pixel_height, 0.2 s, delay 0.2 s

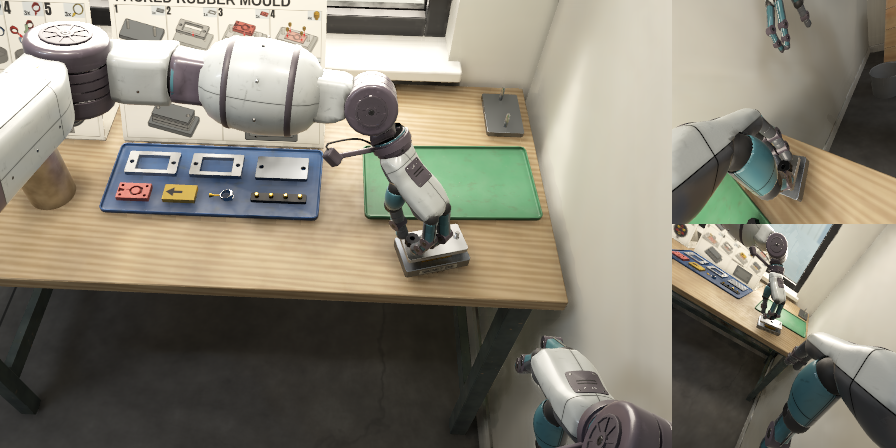R 253 740 264, 0 100 0, 10 0 100, 119, tips 21 -14 152, 30 130 154, 6 130 155. L 137 845 620, 0 100 0, -79 0 61, 15, tips 22 -41 152, 33 -76 154, 9 -77 154. Base. Camera 916, 1 79 61, 100 -1 0

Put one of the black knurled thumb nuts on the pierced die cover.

R535418176t500500500i500500500m500500500 L411235070500586501485t501488496i499506499m500507498 B500500500
